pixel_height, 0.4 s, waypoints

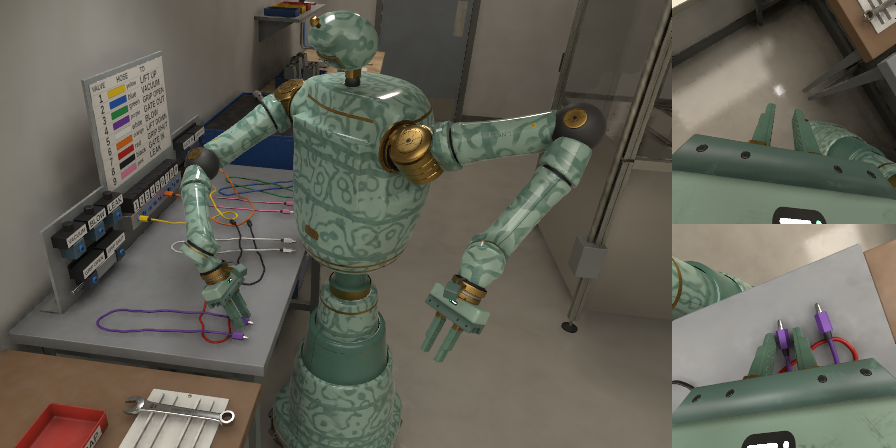R -193 808 992, 45 89 -12, -26 0 -97, 26. L 224 674 750, -40 87 -30, -60 0 80, 25. Base. Camera 827, 2 47 88, 100 -5 0

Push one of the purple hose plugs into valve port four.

R241318016500500500474 L433349153 B500500500
